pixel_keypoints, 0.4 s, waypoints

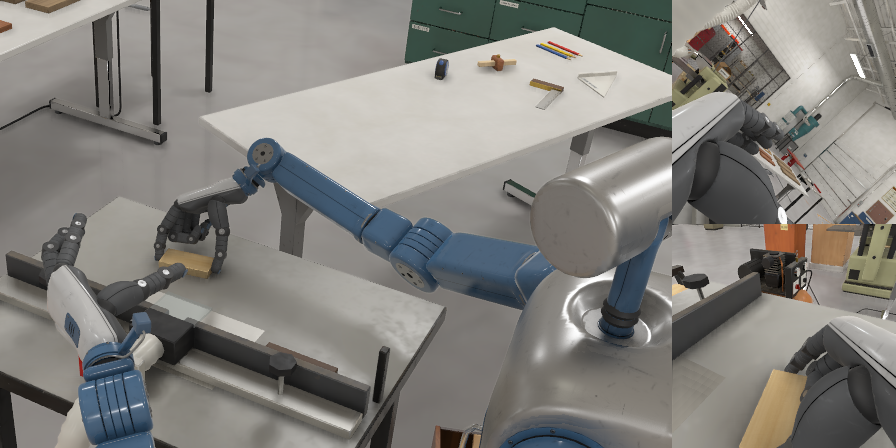R -318 74 2008, -21 98 -6, -97 -20 15, 72, tips 21 2 177, 21 129 178, 9 62 104, -14 57 92, -30 56 83. L -308 38 1367, 31 -51 80, 91 41 -9, 136, tips 21 15 175, 30 -148 177, 6 -149 178, -18 -150 173, -40 -147 146. Camera 2075, 9 -85 -52

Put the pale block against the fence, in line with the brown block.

R363461496368548497335537496t501529500i502471499m501499493r500500493l501501494 L248607500338569500243504500
